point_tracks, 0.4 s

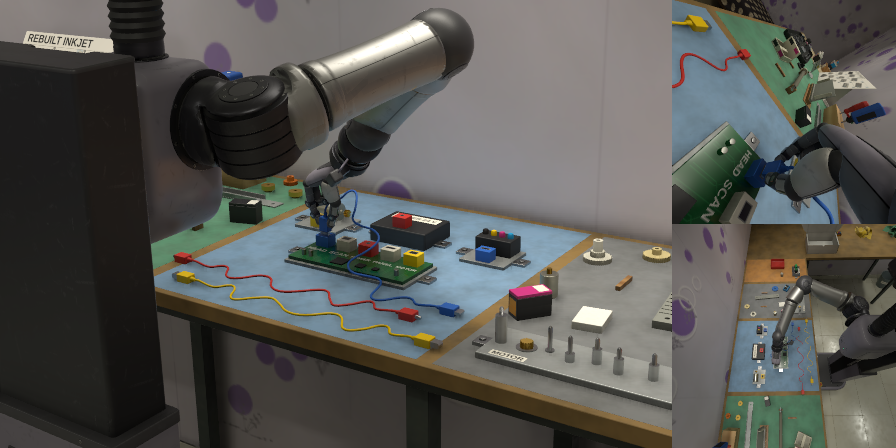R -19 -7 1743, 7 90 43, -75 -24 61, 5, tips 11 28 104, 13 52 105, 6 38 53, -9 36 47. Base. Camera 611, -3 -95 -32
0: (317.9, 151.4, 1.691)
1: (329.1, 220.7, 1.735)
2: (317.9, 217.2, 1.750)
3: (0.011, 0.028, 0.104)
4: (0.013, 0.052, 0.105)
5: (0.006, 0.038, 0.053)
6: (-0.009, 0.036, 0.047)
base: (0.000, 0.000, 0.000)

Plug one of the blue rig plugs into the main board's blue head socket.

0: (317.3, 158.9, 1.696)
1: (327.6, 227.7, 1.740)
2: (318.4, 225.1, 1.752)
3: (0.015, 0.052, 0.094)
4: (0.018, 0.028, 0.094)
